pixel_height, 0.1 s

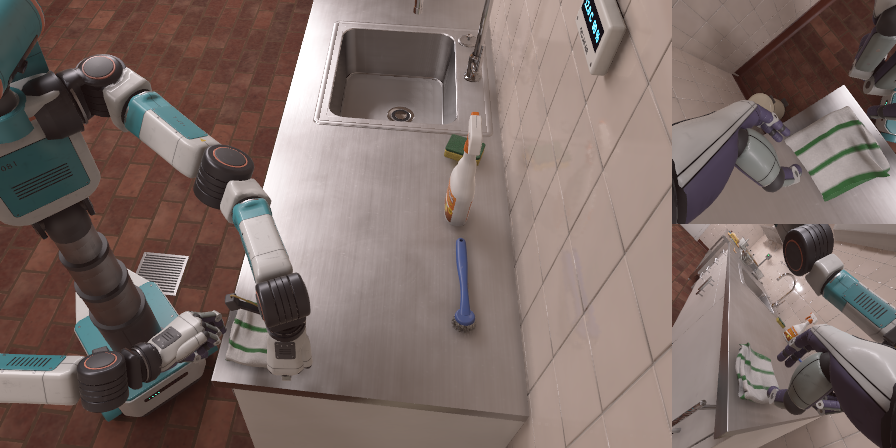R -239 947 484, 43 87 23, 49 -44 75, 40, tips 15 20 122, 24 75 123, 6 75 123, -9 32 78, -18 32 70. L -99 952 477, 0 80 60, 1 -60 80, 45, tips 15 -18 122, 24 -78 123, 6 -78 123, -9 -31 78, -18 -32 70. Camera 1052, 0 78 63, 100 0 0

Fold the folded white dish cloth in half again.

R210338104499499501499t500500500i500500500m500500500r500500499l500500501 L285342099499499499500t500500500i500500500m500500500r500500499l500499500
